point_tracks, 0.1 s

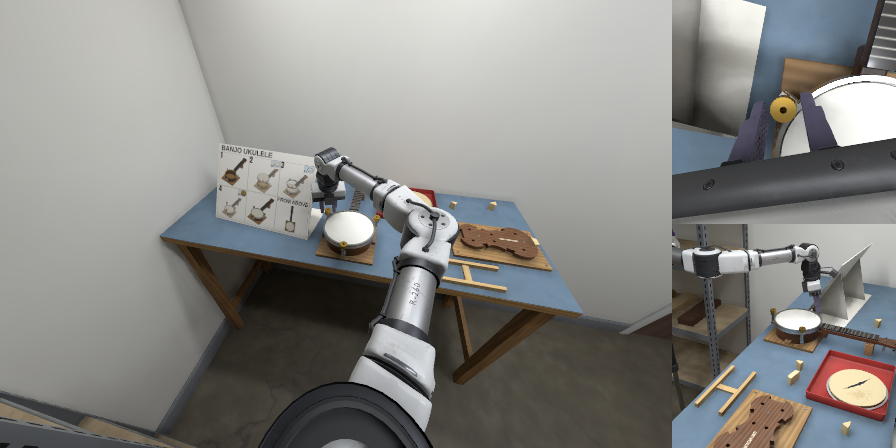R -29 -55 834, -3 56 82, 99 -10 10, 33. Base. Camera 607, 0 -75 -66
0: (327.1, 185.5, 0.735)
1: (320.1, 208.7, 0.832)
2: (334.1, 207.5, 0.837)
base: (0.000, 0.000, 0.000)

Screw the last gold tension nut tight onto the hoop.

0: (331.2, 185.2, 0.740)
1: (321.0, 211.1, 0.824)
2: (332.8, 206.1, 0.847)
